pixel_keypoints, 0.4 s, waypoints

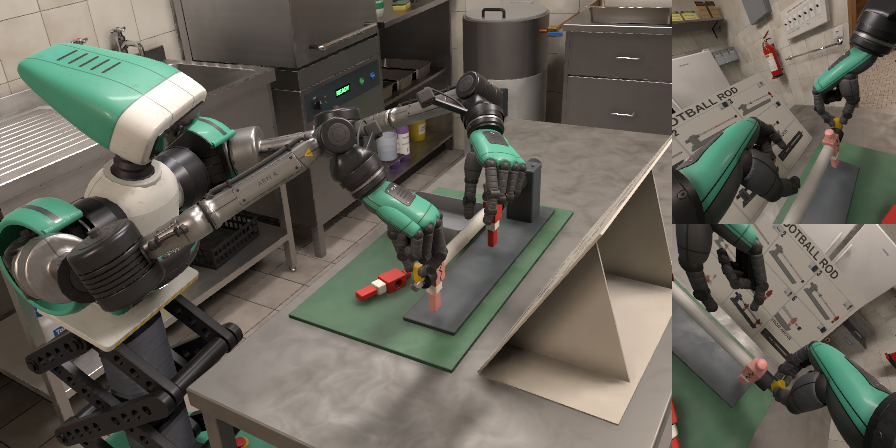R 118 59 970, 11 88 46, 91 10 -39, 7, tips 15 36 124, 23 57 126, 6 57 125, -10 40 61, -21 40 55. L 223 -16 1045, -15 98 11, -25 -14 96, 30, tips 15 -16 124, 15 -78 125, 6 -43 75, -10 -40 66, -21 -39 59. Base. Camera 647, -10 -88 -46

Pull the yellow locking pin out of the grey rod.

R576441497573552496587555499t501516495i499492497m500493497r500501495l500501497 L654369500635480498647486502t500500500i500500500m500500500r500500501l500500500 B500500500
